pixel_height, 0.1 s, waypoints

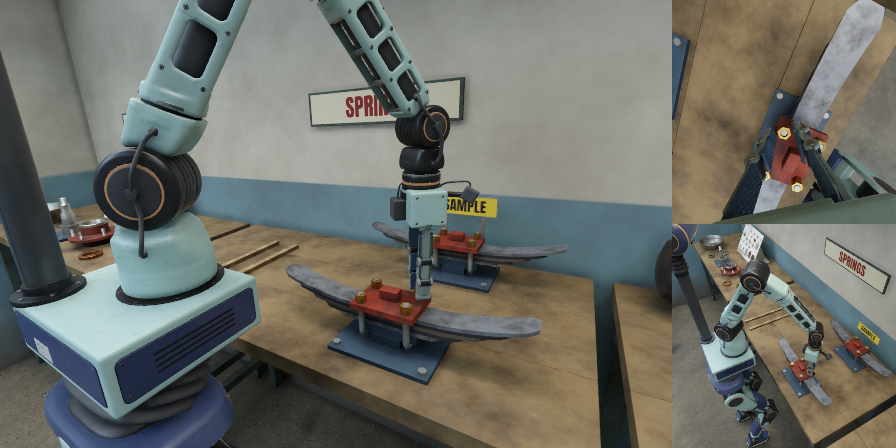R 137 305 598, -1 100 0, 8 0 -100, 30. Base. Camera 431, -2 29 96, 100 6 0

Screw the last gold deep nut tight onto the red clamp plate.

R418282126500501500470 B500499500
